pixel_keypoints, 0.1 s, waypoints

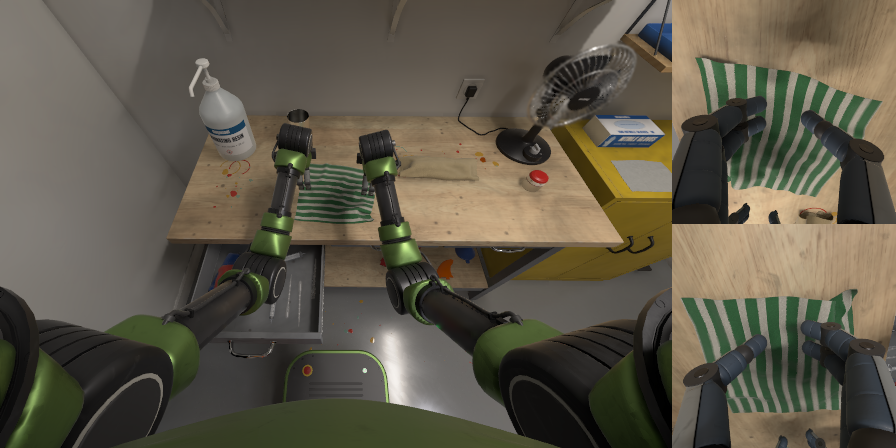R 107 -129 858, 0 53 85, -13 84 -52, 34, tips 0 -26 145, 12 25 147, -12 26 147. L -103 -150 870, 0 53 85, -1 -85 53, 35, tips 0 26 146, 12 -25 147, -12 -25 147. Base. Head 0 58. Camera 1638, 0 -53 -85

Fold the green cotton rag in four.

R532414545529444537528458544t500500500i500500500m500500500 L467404550471435541470449549t500501499i500501500m500500500 B500500500 E498500
